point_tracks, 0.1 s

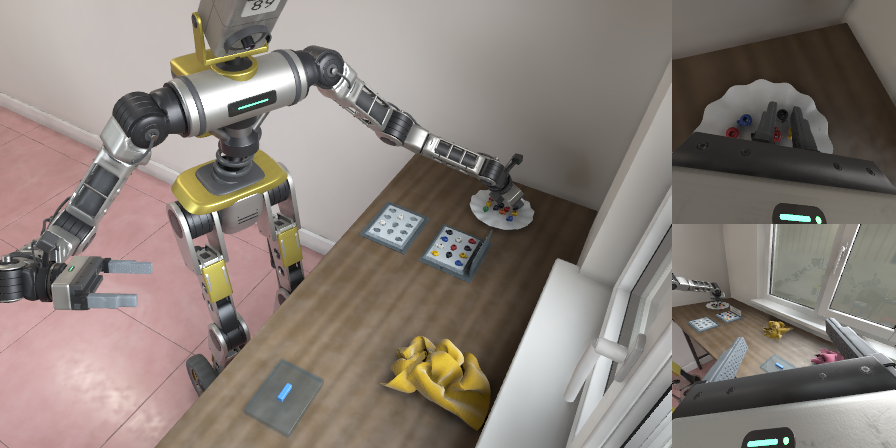R -339 101 952, 99 3 13, 11 36 -93, 110. L 543 -68 1671, 58 36 73, 45 61 -65, 21. Base. Camera 1821, 4 -74 -67
0: (63.2, 280.7, 0.936)
1: (145.0, 265.8, 1.012)
2: (127.9, 300.8, 0.892)
10: (501.0, 184.1, 1.583)
11: (520.0, 204.3, 1.657)
12: (511.1, 196.3, 1.684)
base: (0.000, 0.000, 0.000)

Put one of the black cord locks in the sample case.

0: (63.3, 280.7, 0.937)
1: (145.0, 265.8, 1.012)
2: (128.0, 300.8, 0.892)
10: (501.5, 187.2, 1.590)
11: (520.1, 206.9, 1.666)
12: (511.1, 198.9, 1.692)
